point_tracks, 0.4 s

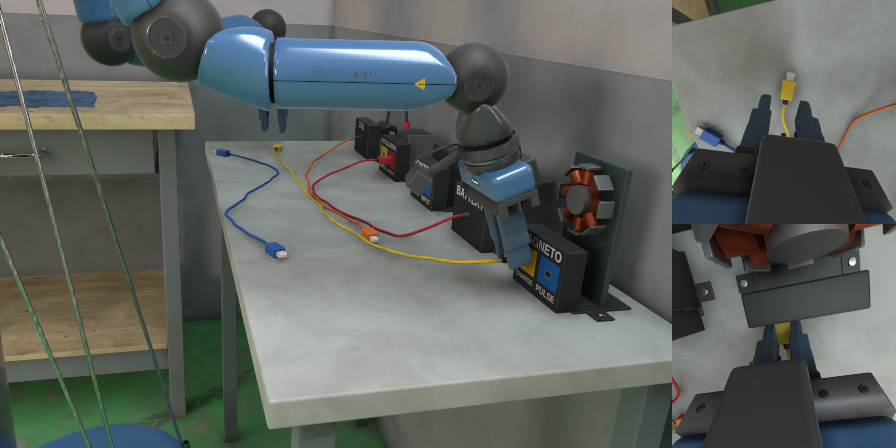R 217 35 772, 31 87 39, 24 33 -91, 16. L -140 -224 1423, 0 78 63, 99 11 -13, 30. Base. Camera 1162, 4 -94 -33
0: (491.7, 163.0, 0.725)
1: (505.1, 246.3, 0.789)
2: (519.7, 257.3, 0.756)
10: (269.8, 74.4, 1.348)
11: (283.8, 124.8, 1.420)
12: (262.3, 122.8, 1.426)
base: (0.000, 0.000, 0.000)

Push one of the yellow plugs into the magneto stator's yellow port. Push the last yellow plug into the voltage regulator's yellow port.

0: (489.6, 161.9, 0.725)
1: (500.5, 244.3, 0.793)
2: (519.5, 258.4, 0.750)
10: (269.4, 74.2, 1.348)
11: (283.5, 124.6, 1.420)
12: (261.9, 122.6, 1.426)
